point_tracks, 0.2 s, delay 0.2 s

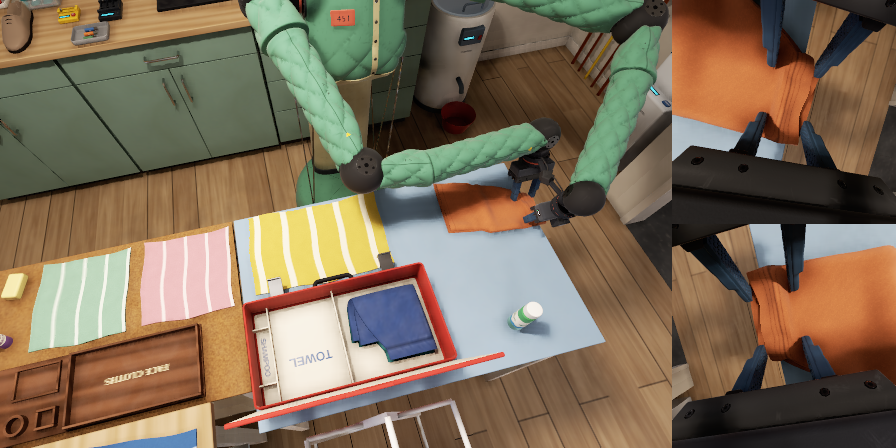R 572 -90 1173, 9 72 68, -97 21 -10, 48. L 592 -20 1133, -4 20 98, 97 -21 8, 48. Base. Camera 1836, -3 -49 -87
0: (532.4, 160.9, 1.091)
1: (532.4, 191.4, 1.176)
2: (511.7, 195.9, 1.169)
10: (560.4, 206.3, 1.015)
11: (545.9, 213.8, 1.135)
12: (524.6, 218.5, 1.130)
base: (0.000, 0.000, 0.000)

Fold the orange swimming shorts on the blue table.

0: (534.3, 160.9, 1.091)
1: (534.6, 191.3, 1.176)
2: (513.8, 196.0, 1.170)
10: (562.0, 206.1, 1.016)
11: (547.5, 213.6, 1.136)
12: (526.2, 218.4, 1.131)
